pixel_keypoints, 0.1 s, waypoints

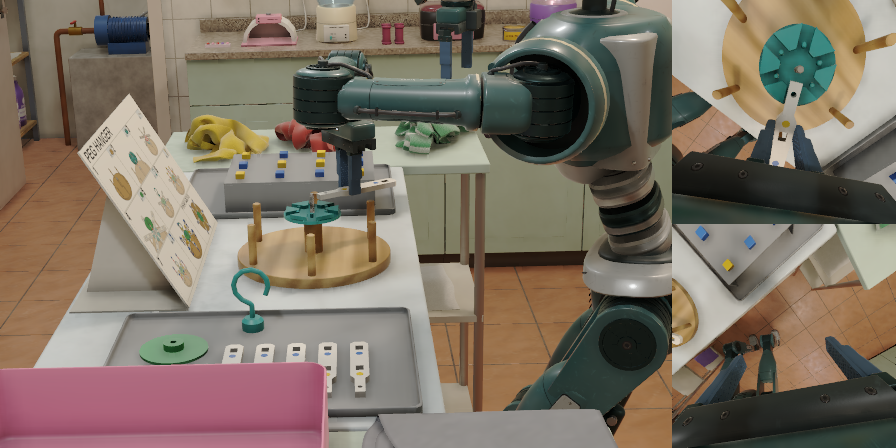R 237 -308 2203, 3 95 32, 43 -30 85, 110. L 24 -68 1976, 3 95 31, -49 -25 83, 25. Base. Camera 697, -3 -95 -32

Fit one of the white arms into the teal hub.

R619174500 L511342500509440495515444505 B499500500
